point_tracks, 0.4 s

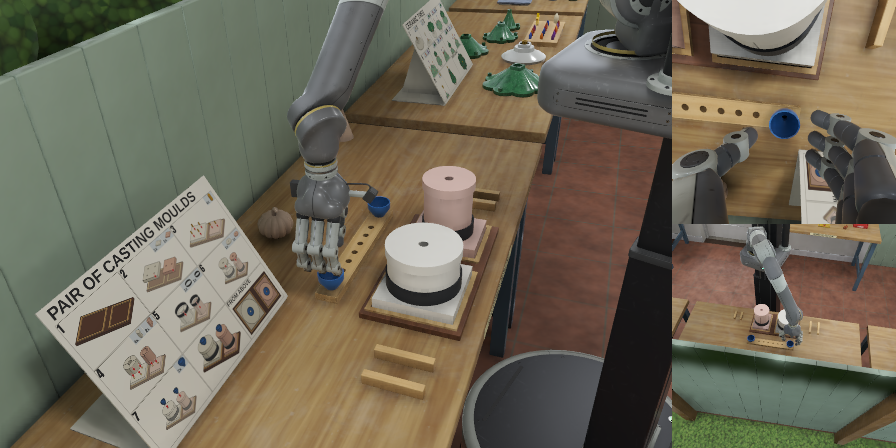R -13 54 1198, 7 84 54, -33 53 -78, 68, tips 0 -48 176, 30 43 178, 0 43 178, -30 43 178. Base. Camera 1619, -7 -84 -54
0: (323.4, 198.0, 1.134)
1: (335.9, 238.0, 1.233)
2: (320.8, 263.0, 1.164)
3: (0.000, -0.048, 0.176)
4: (0.030, 0.043, 0.178)
5: (0.000, 0.043, 0.178)
6: (-0.030, 0.043, 0.178)
base: (0.000, 0.000, 0.000)

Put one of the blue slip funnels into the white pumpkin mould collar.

0: (323.8, 204.9, 1.142)
1: (335.6, 243.8, 1.242)
2: (320.5, 269.7, 1.171)
4: (0.030, 0.046, 0.178)
5: (0.000, 0.046, 0.178)
6: (-0.030, 0.046, 0.178)
